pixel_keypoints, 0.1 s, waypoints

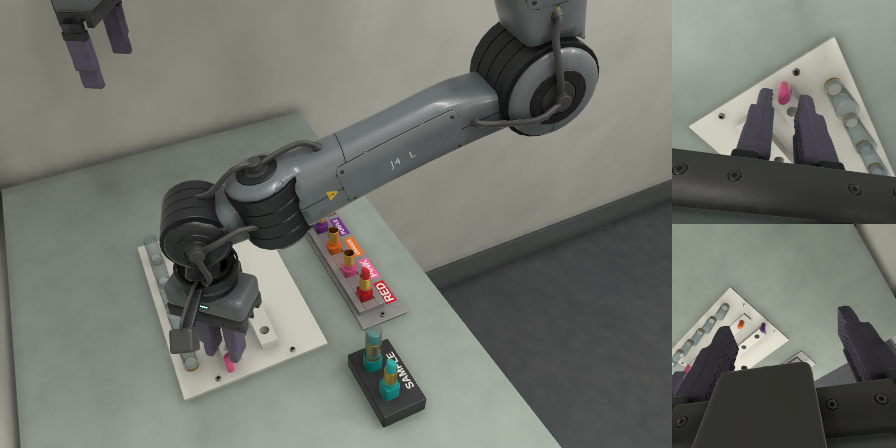R -334 -237 849, 1 73 69, 11 -68 72, 94. L -139 152 727, 1 73 69, -95 -20 22, 22. Base. Camera 668, -1 -73 -69

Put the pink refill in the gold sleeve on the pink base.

R247138500 L377601521380690514402693523 B500500500
